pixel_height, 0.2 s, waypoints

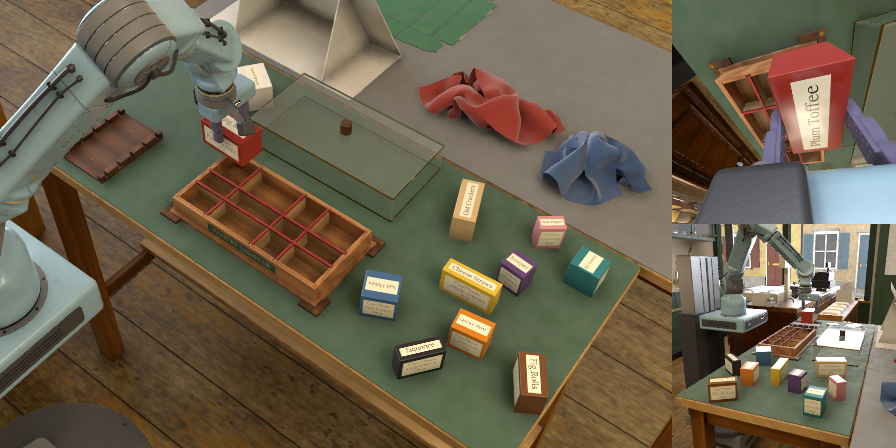R -177 1080 1118, 0 100 0, 64 0 77, 55. Base. Camera 1219, 2 76 64, 100 -3 0

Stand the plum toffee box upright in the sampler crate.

R239149138500498500491
